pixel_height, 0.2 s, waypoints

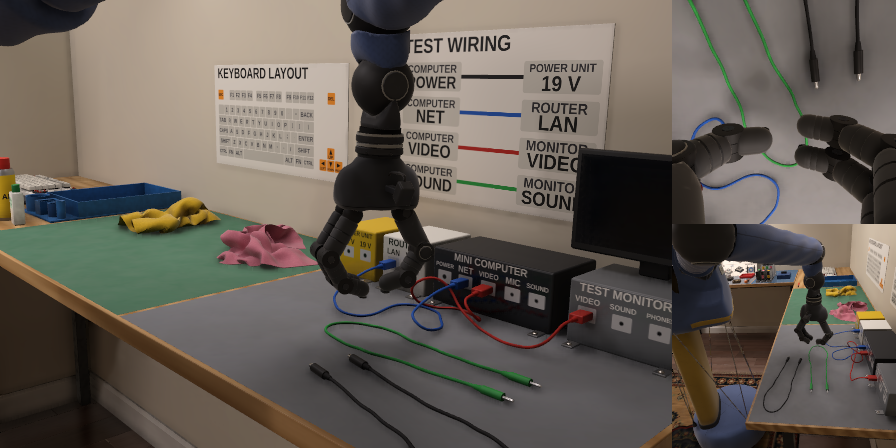R 49 268 878, -3 100 0, -95 -3 -31, 20, tips 0 -22 159, 15 20 160, -15 21 160. Base. Camera 345, 0 20 98, 100 -1 0

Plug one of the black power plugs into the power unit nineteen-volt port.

R370299073499486500499t500500500i500501500m500499499 B500500499
